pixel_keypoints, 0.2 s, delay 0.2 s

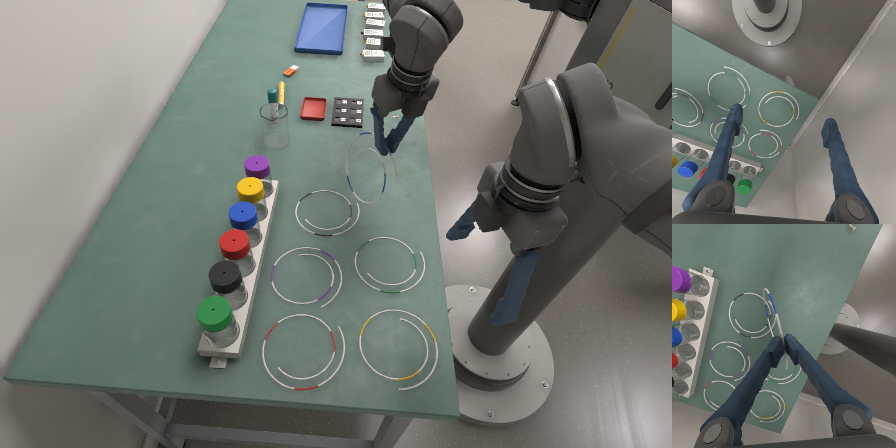R 97 -151 766, -11 49 87, 90 -33 30, 2. L 200 66 553, -3 64 77, 24 75 -61, 124. Camera 1490, 3 -64 -77

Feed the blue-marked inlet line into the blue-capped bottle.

R524311438501385445507378447 L674484500667638500620510500
